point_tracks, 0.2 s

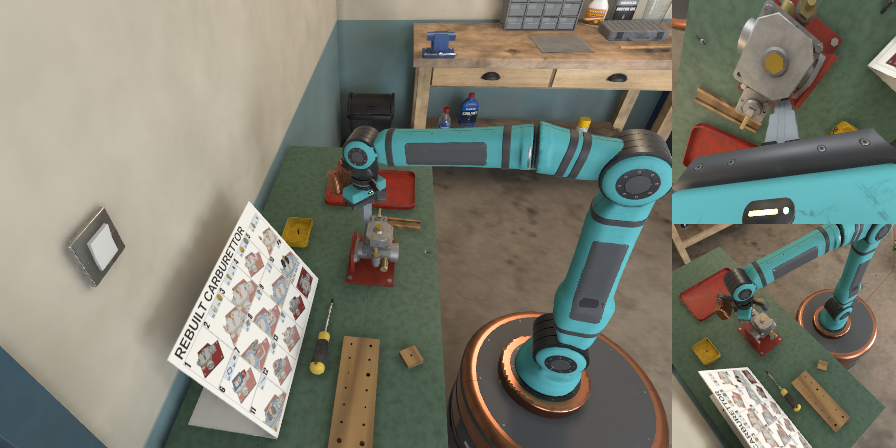R 81 -10 1134, 7 77 64, -80 43 -43, 0. Camera 871, -4 -75 -66
0: (363.5, 182.7, 1.058)
1: (367.5, 217.6, 1.138)
2: (361.9, 220.7, 1.130)

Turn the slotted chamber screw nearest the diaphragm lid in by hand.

0: (363.5, 182.8, 1.058)
1: (367.6, 217.7, 1.138)
2: (362.0, 220.8, 1.129)
